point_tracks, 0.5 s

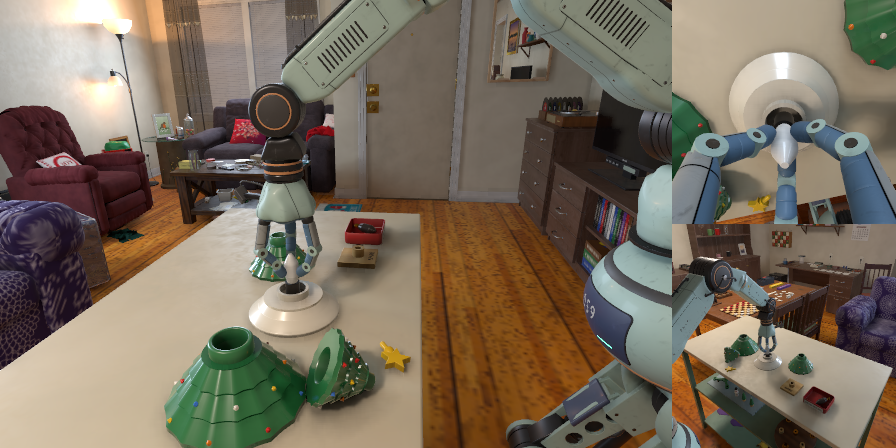R -74 71 669, 4 94 34, 85 -21 48, 18, tips 0 -17 146, 16 6 146, -13 11 146. Base. Camera 1176, -3 -94 -34
0: (284.7, 196.1, 0.628)
1: (279.9, 268.9, 0.660)
2: (300.5, 263.1, 0.678)
3: (0.000, -0.017, 0.146)
4: (0.016, 0.006, 0.146)
5: (-0.013, 0.011, 0.146)
base: (0.000, 0.000, 0.000)

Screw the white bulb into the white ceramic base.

0: (284.2, 190.3, 0.625)
1: (277.3, 264.3, 0.656)
2: (302.2, 257.4, 0.677)
3: (0.000, -0.021, 0.146)
4: (0.020, 0.009, 0.146)
5: (-0.017, 0.013, 0.146)
